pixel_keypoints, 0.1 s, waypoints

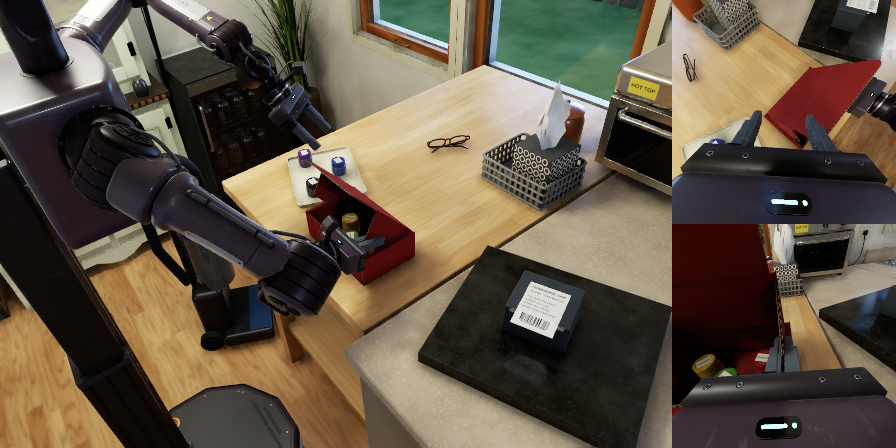R 93 36 1159, 83 -22 52, 55 50 -67, 2. L -38 -207 1202, 69 63 34, -30 69 -66, 63. Base. Camera 887, -10 -76 -64

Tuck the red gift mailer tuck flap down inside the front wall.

R496541500538521499542525503 L450313493477387492492357492 B500501500
